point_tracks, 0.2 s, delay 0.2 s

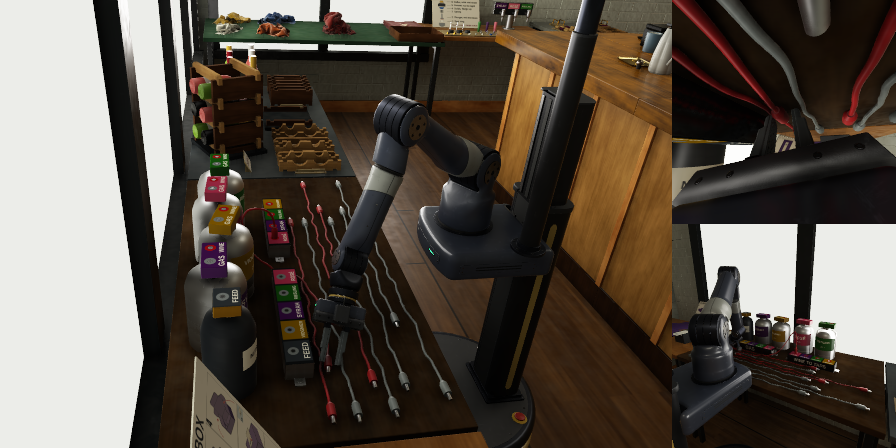R -12 295 1246, -20 94 -27, 97 23 11, 24. Base. Camera 891, 6 -87 -49
0: (340.2, 303.6, 1.279)
1: (319.9, 354.9, 1.244)
2: (339.3, 359.1, 1.249)
base: (0.000, 0.000, 0.000)

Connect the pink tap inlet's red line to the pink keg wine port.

0: (338.9, 304.4, 1.280)
1: (323.0, 357.4, 1.247)
2: (342.8, 359.7, 1.249)
